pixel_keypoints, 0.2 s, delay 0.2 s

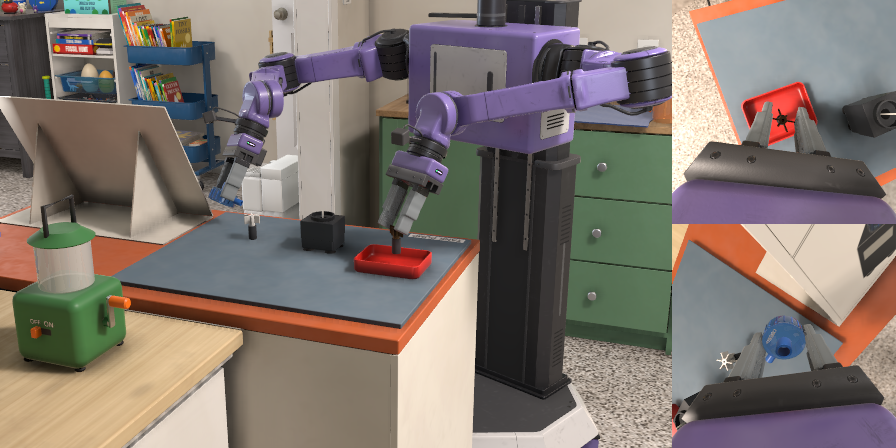R -227 -63 1821, -37 93 -8, -36 -6 93, 54. L 103 -2 1553, -40 91 -4, -61 -23 76, 33. Base. Camera 568, -2 -95 -31

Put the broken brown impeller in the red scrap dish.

R411372500392453503385451497 L585423504550511502566521507
